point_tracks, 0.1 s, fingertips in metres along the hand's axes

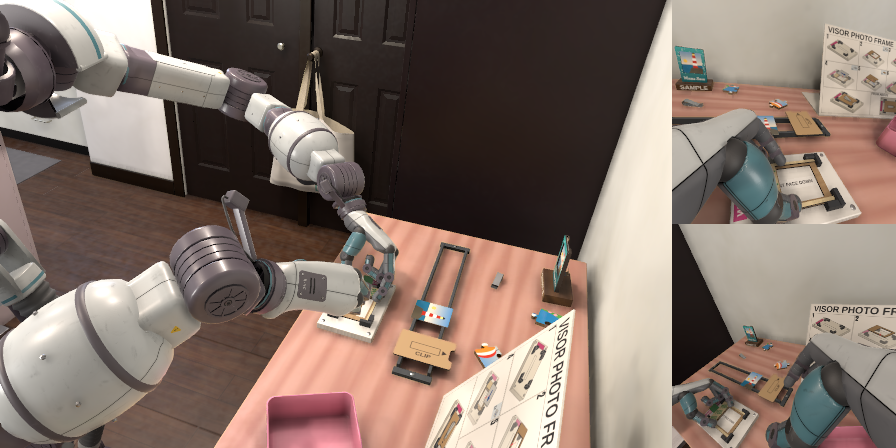R -12 106 827, 2 27 96, 99 9 -5, 37, tips 22 18 153, 21 97 154, 8 54 93. L 57 138 1169, -26 96 -12, -94 -22 26, 29, tips 23 -24 153, 23 -92 155, 9 -55 79. Base. Camera 776, 4 -84 -54
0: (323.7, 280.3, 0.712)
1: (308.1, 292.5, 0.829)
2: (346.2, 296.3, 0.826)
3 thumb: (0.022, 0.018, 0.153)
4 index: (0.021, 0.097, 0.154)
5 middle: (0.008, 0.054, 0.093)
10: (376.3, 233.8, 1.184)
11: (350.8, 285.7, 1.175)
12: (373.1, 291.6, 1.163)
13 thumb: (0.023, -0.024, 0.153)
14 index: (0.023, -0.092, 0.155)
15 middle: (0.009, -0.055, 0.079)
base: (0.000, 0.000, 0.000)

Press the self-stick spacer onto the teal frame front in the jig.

0: (324.9, 281.2, 0.712)
1: (309.0, 293.1, 0.829)
2: (347.3, 297.0, 0.826)
3 thumb: (0.021, 0.018, 0.153)
10: (375.4, 238.5, 1.189)
11: (353.4, 291.1, 1.179)
12: (368.7, 295.2, 1.171)
13 thumb: (0.022, -0.032, 0.152)
14 index: (0.023, -0.083, 0.153)
